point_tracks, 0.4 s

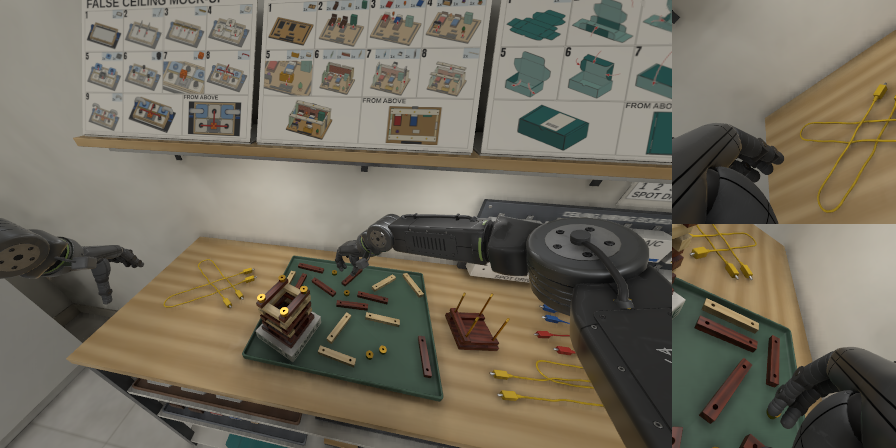R 34 132 646, 0 82 57, -74 -38 56, 22, tips 12 22 104, 20 57 105, 5 56 105, -8 33 56, -18 33 50. L -461 121 486, 0 82 57, 11 56 -82, 81, tips 13 10 103, 18 -89 104, 3 -90 105, -11 -90 102, -24 -88 86. Base. Head 9 34. Camera 578, 0 -83 -56
0: (348.1, 235.9, 0.578)
1: (352.5, 272.4, 0.634)
2: (341.4, 265.3, 0.657)
3: (0.012, 0.022, 0.104)
4: (0.020, 0.057, 0.105)
5: (0.005, 0.056, 0.105)
6: (-0.008, 0.033, 0.056)
7: (-0.018, 0.033, 0.050)
10: (88.3, 234.9, 0.418)
11: (105.8, 298.3, 0.445)
12: (136.9, 262.5, 0.527)
13: (0.013, 0.010, 0.103)
14: (0.018, -0.089, 0.104)
15: (0.003, -0.090, 0.105)
16: (-0.011, -0.090, 0.102)
17: (-0.024, -0.088, 0.086)
base: (0.000, 0.000, 0.000)
head: (0.150, 0.597)

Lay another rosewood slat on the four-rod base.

0: (349.9, 238.9, 0.646)
1: (353.7, 271.6, 0.703)
2: (343.7, 265.2, 0.726)
6: (-0.008, 0.034, 0.055)
7: (-0.018, 0.033, 0.049)
10: (88.8, 234.8, 0.419)
11: (106.2, 298.1, 0.446)
12: (137.2, 262.4, 0.528)
